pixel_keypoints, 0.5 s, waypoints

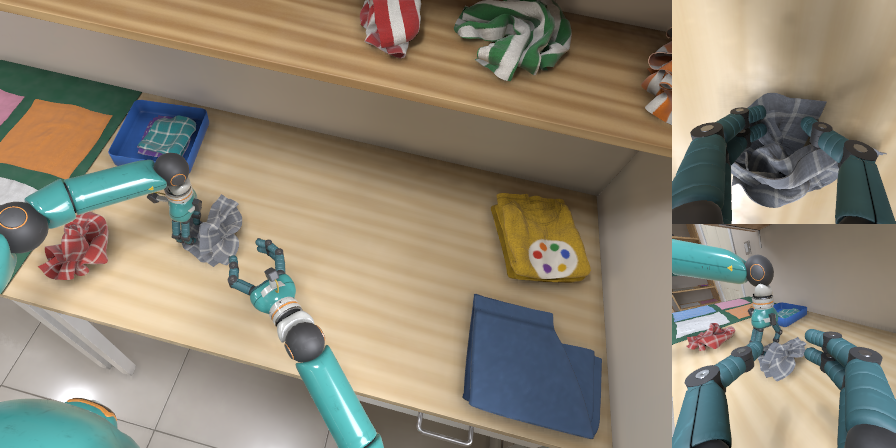R -183 64 982, -54 -65 54, 84 -43 33, 46, tips 0 -32 145, 12 31 147, -12 31 147. L -368 13 1200, -7 55 83, 21 -81 55, 37, tips 0 28 146, 12 -27 147, -12 -27 147. Base. Camera 1842, 6 -53 -84

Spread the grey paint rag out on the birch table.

R439606500397556499427533501t500500500i500500500m500500500 L347468504361494506352524502t500501500i500500500m500501499
